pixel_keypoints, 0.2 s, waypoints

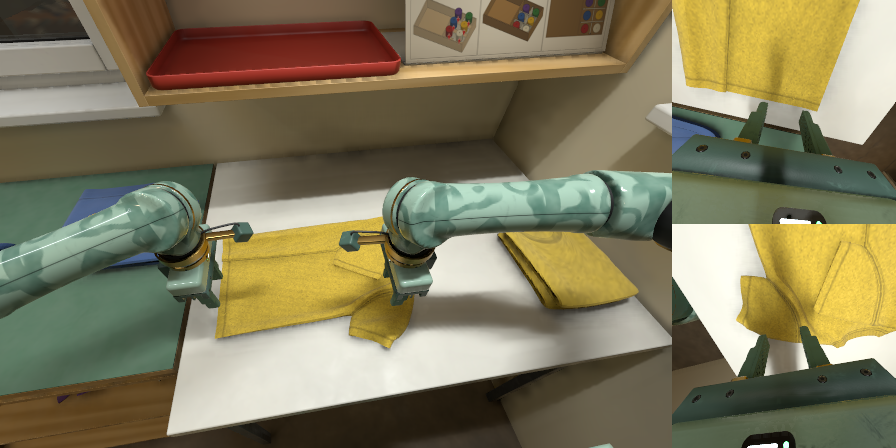R 103 111 522, -1 61 79, -14 -79 60, 44. L -222 117 530, -1 61 79, 15 78 -60, 45. Base. Head -9 49. Camera 1318, 0 -66 -75

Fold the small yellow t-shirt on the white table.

R566585457559661461548607465 L353579479377654480381602482 B500500500 E501505
